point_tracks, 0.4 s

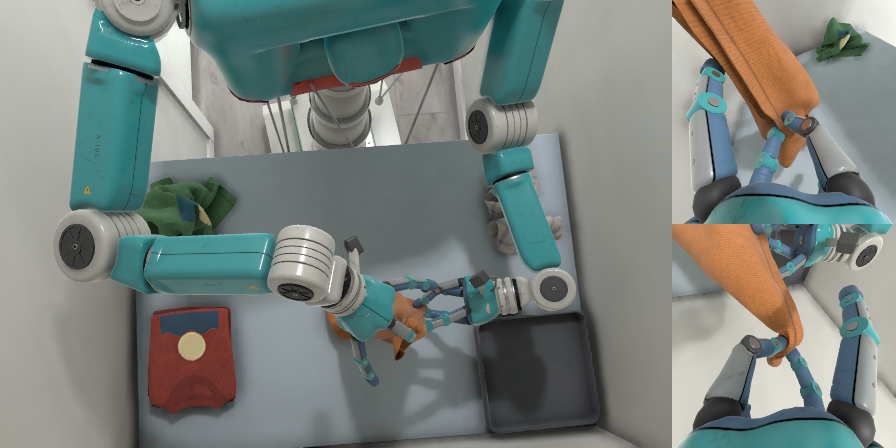R 91 148 748, 60 48 63, 59 26 -76, 0, tips 0 -5 121, 76 0 122, 0 8 122, -75 0 122. L 148 144 938, -95 18 26, -24 -94 -23, 0, tips 0 5 125, 79 0 121, 0 -6 128, -83 0 118. Base. Camera 1932, 0 -13 -99
0: (349.6, 296.0, 0.672)
1: (395.9, 327.7, 0.756)
2: (405.8, 333.8, 0.740)
3: (0.000, -0.005, 0.121)
4: (0.076, 0.000, 0.122)
5: (0.000, 0.008, 0.122)
6: (-0.075, 0.000, 0.122)
10: (491.8, 296.8, 0.907)
11: (419.4, 301.3, 0.936)
12: (421.8, 311.8, 0.940)
13: (0.000, 0.005, 0.125)
14: (0.079, 0.000, 0.121)
15: (0.000, -0.006, 0.128)
16: (-0.083, 0.000, 0.118)
base: (0.000, 0.000, 0.000)

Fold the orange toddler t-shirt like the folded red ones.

0: (347.3, 293.1, 0.676)
1: (393.6, 330.7, 0.755)
2: (402.8, 337.2, 0.739)
3: (0.000, 0.023, 0.094)
4: (0.076, 0.000, 0.121)
5: (0.000, -0.031, 0.079)
10: (500.9, 294.5, 0.891)
11: (428.1, 301.6, 0.930)
12: (431.1, 313.2, 0.931)
13: (0.000, -0.032, 0.089)
14: (0.076, 0.000, 0.122)
15: (0.000, 0.048, 0.067)
16: (-0.079, 0.000, 0.120)
